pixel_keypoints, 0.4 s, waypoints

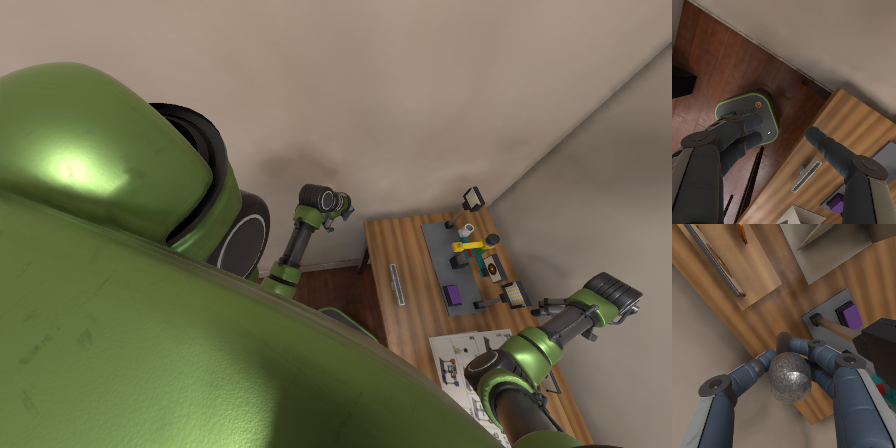R 665 274 764, -13 40 91, -94 -35 2, 13, tips 0 -15 144, 12 15 146, -12 16 146. L 6 -7 887, 0 44 90, 84 -49 24, 46, tips 0 32 145, 12 -31 146, -12 -31 147. Base. Camera 1029, 0 -43 -90

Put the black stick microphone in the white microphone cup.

R728532551695552543690549543t500523489i500480491m500479491 L501471500507490499494501502t500499500i500500500m500500500 B500500500
